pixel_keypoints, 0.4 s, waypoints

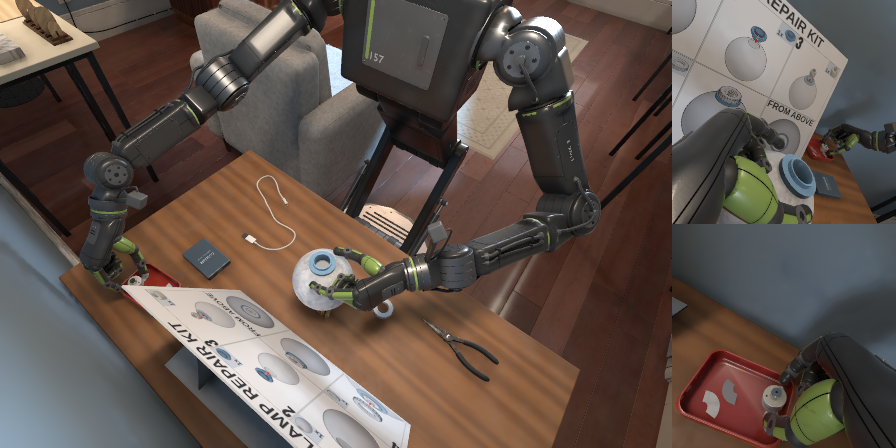R -424 112 723, 22 70 68, -53 67 -51, 19, tips 15 23 125, 15 71 125, 6 43 75, -10 40 66, -21 39 59. L -14 82 634, -84 -28 47, 51 -69 51, 44, tips 15 -6 125, 15 -87 126, 6 -44 74, -10 -39 66, -21 -39 60. Base. Camera 699, 5 -59 -80

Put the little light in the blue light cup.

R263516510309565507296583511t500500500i500499500m500500500r500500501l501500500 L551602501502544502481588498t500500500i500500500m500500500r500499499l500500500 B500500500
